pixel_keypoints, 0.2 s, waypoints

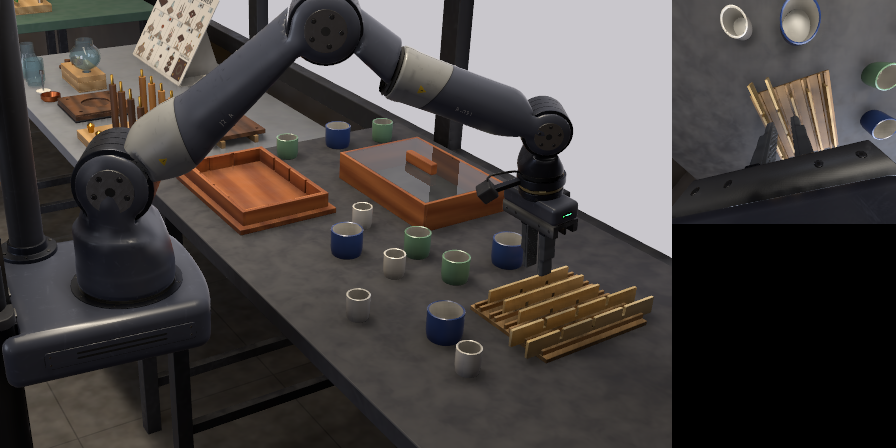R 304 58 1390, 7 87 49, -51 -39 77, 22. Base. Camera 790, 3 -90 -44

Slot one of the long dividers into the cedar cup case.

R752494519756606518736587518
